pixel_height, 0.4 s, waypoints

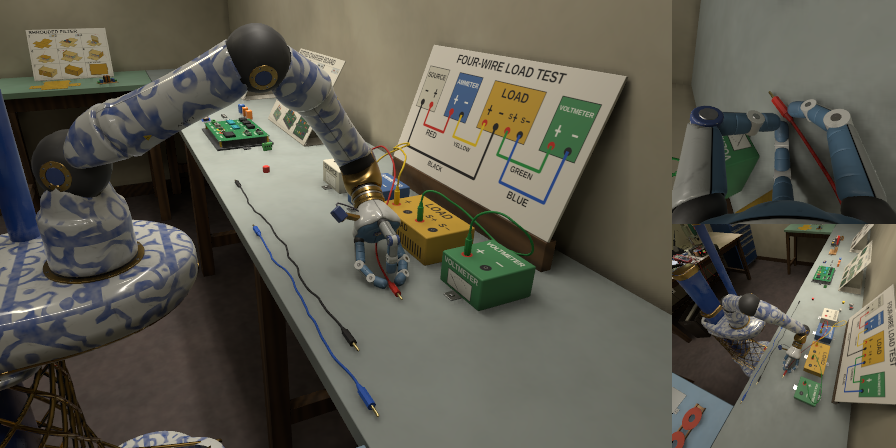R 95 459 752, 21 59 -78, -17 81 57, 13, tips 0 -13 127, 15 5 146, -15 5 145. Base. Camera 474, 0 43 91, 100 0 0

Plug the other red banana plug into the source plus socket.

R390280010500500500498t500480507i489497487m511497487 B500500500
